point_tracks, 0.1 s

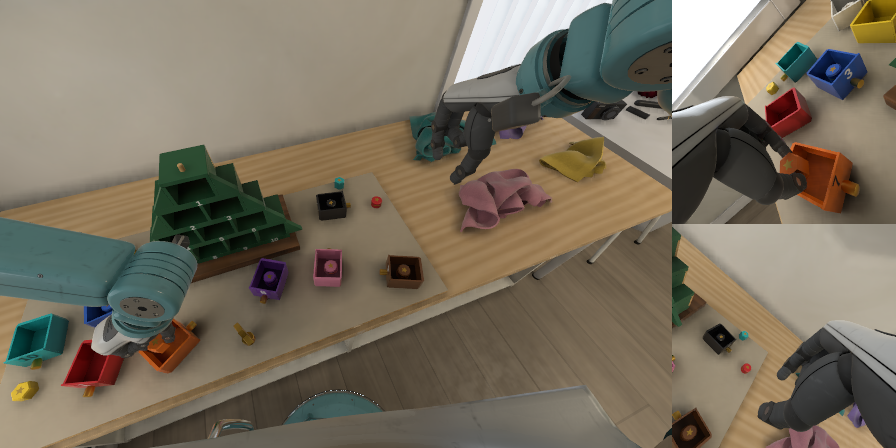R 152 -84 360, 0 59 81, -28 -78 56, 19, tips 15 23 125, 15 70 126, 6 43 74. L -301 196 443, 1 59 81, 94 -27 19, 11, tips 15 -29 124, 15 -65 125, 7 -45 64. Base. Camera 1314, 0 -59 -81
0: (488.5, 66.4, 0.263)
1: (454.9, 170.4, 0.349)
2: (439.8, 151.8, 0.371)
3: (0.015, 0.023, 0.125)
4: (0.015, 0.070, 0.126)
5: (0.006, 0.043, 0.074)
10: (103.1, 318.8, 0.346)
11: (164.6, 337.0, 0.446)
12: (144.5, 343.7, 0.440)
13: (0.015, -0.029, 0.124)
14: (0.015, -0.065, 0.125)
15: (0.007, -0.045, 0.064)
base: (0.000, 0.000, 0.000)

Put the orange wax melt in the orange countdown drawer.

0: (488.4, 66.4, 0.263)
1: (454.9, 170.4, 0.349)
2: (439.7, 151.7, 0.371)
5: (0.006, 0.044, 0.074)
10: (103.9, 318.7, 0.346)
11: (161.2, 338.1, 0.445)
12: (148.3, 342.4, 0.441)
13: (0.016, -0.034, 0.123)
14: (0.016, -0.059, 0.124)
15: (0.007, -0.045, 0.063)
